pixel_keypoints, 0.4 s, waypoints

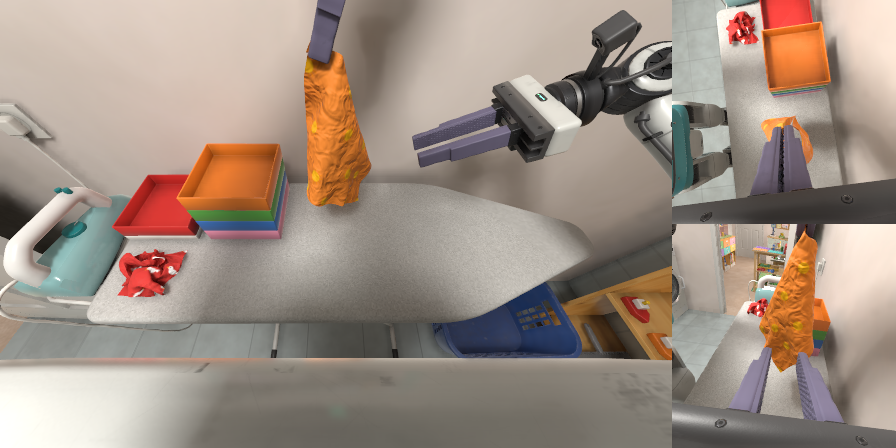R 142 -121 363, -92 22 32, 0 -82 57, 33. L -17 -203 256, -30 55 78, -1 -82 57, 2. Base. Head 0 55. Camera 1343, 0 -57 -82

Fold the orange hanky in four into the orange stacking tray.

L525071499484230494483238504 B500500500 E500500
